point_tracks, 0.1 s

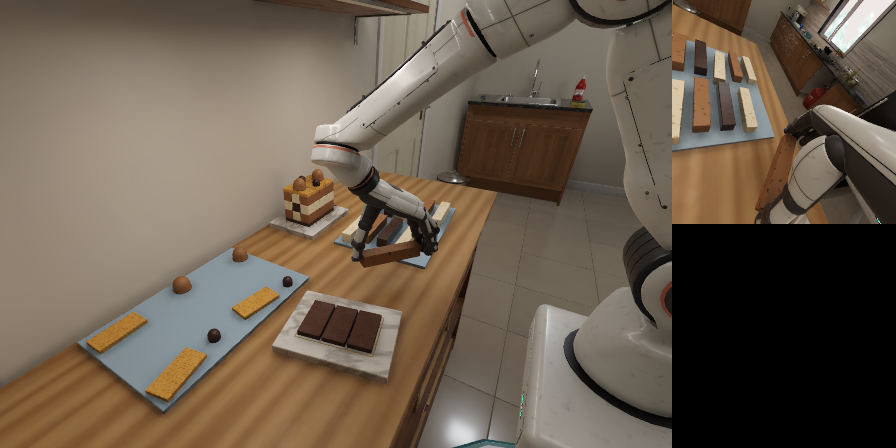R 130 56 772, 3 88 48, 95 -17 26, 136, tips 20 -20 173, 30 148 177, 6 145 178, -17 142 173, -39 139 150. Base. Camera 509, -1 -88 -47
0: (393.3, 200.4, 0.714)
1: (359.3, 253.4, 0.752)
2: (419.9, 240.7, 0.792)
3: (0.020, -0.020, 0.173)
4: (0.030, 0.148, 0.177)
5: (0.006, 0.145, 0.178)
6: (-0.017, 0.142, 0.173)
7: (-0.039, 0.139, 0.150)
base: (0.000, 0.000, 0.000)

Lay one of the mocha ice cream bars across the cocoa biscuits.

0: (382.7, 207.8, 0.686)
1: (347.9, 259.7, 0.733)
2: (412.3, 252.7, 0.751)
3: (0.020, -0.015, 0.174)
4: (0.030, 0.144, 0.179)
5: (0.006, 0.142, 0.179)
6: (-0.017, 0.141, 0.173)
7: (-0.040, 0.143, 0.148)
